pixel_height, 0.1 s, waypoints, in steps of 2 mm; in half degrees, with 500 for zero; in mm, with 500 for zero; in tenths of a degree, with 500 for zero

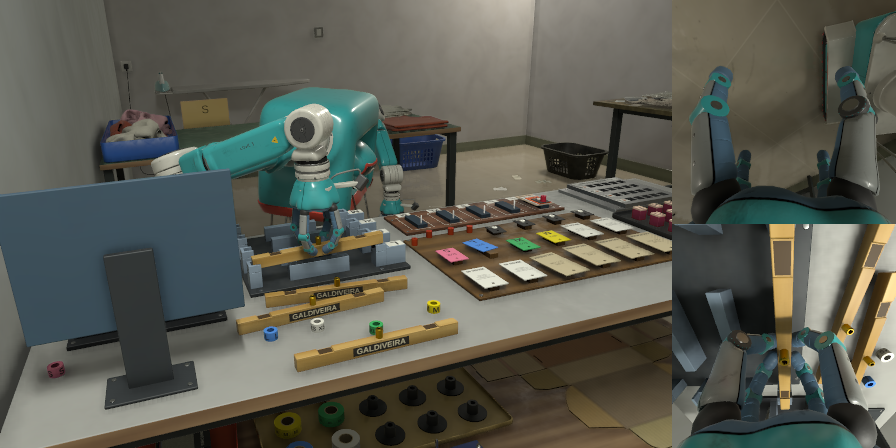R -48 359 919, 1 100 0, -46 0 -89, 18, tips 0 -15 121, 16 0 121, 0 16 121, -16 0 121. L 173 697 1898, 0 100 1, 35 1 -94, 126, tips 0 73 123, 73 0 123, 0 -73 123, -73 0 123. Base. Camera 1241, -1 33 94, 100 4 0

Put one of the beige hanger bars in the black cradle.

R317241445498500504485t500522485i462503464m501461461r536504470 L391231272499501500500 B500500500
